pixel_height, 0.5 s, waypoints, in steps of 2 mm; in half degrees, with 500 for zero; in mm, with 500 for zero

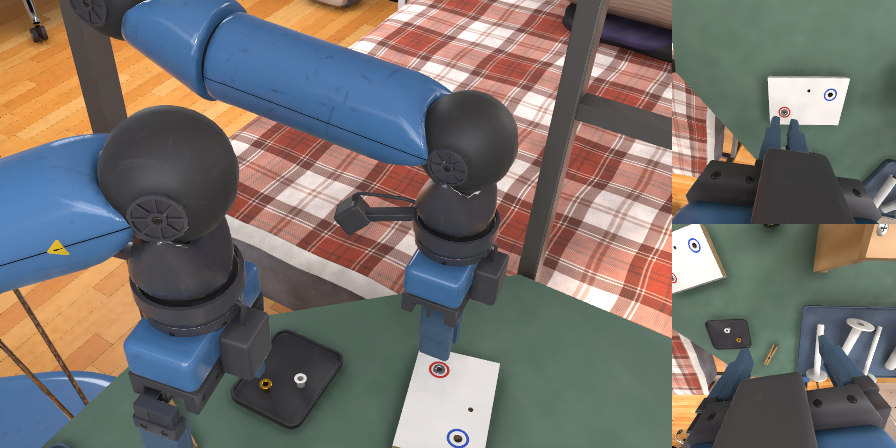R -92 475 325, 0 100 0, -37 0 -93, 94. L 97 547 458, 0 100 0, -45 0 -89, 13. Camera 1313, 0 66 75, 100 0 0

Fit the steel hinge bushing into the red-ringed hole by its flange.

R212410419500500500500 L417293405500500501581
